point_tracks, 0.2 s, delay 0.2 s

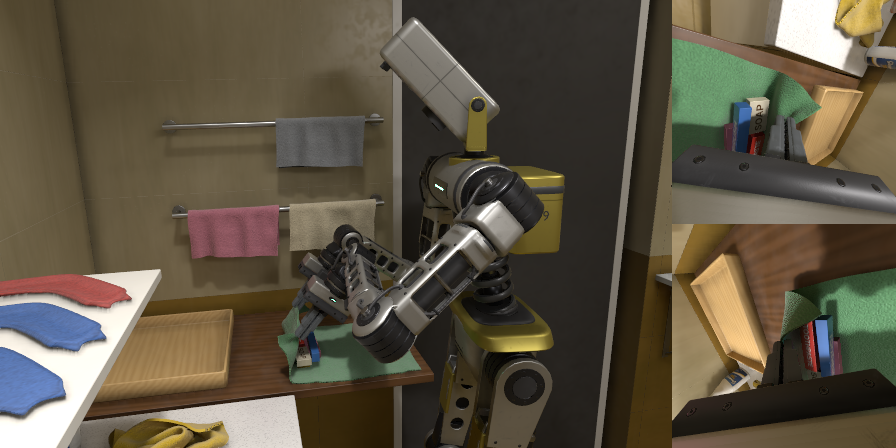R -96 202 1213, -61 79 7, 78 57 27, 2. L -76 244 1074, -61 79 7, -78 -57 -27, 2. Base. Camera 571, -3 -97 -23
0: (325.8, 265.4, 1.205)
1: (293.7, 300.1, 1.210)
2: (300.7, 304.7, 1.216)
10: (333.6, 289.8, 1.065)
11: (297.2, 329.0, 1.071)
12: (305.2, 334.1, 1.077)
base: (0.000, 0.000, 0.000)

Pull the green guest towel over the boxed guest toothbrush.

0: (340.8, 274.4, 1.218)
1: (308.4, 308.2, 1.222)
2: (314.4, 312.5, 1.228)
10: (344.5, 294.9, 1.074)
11: (307.8, 333.3, 1.078)
12: (314.6, 338.0, 1.083)
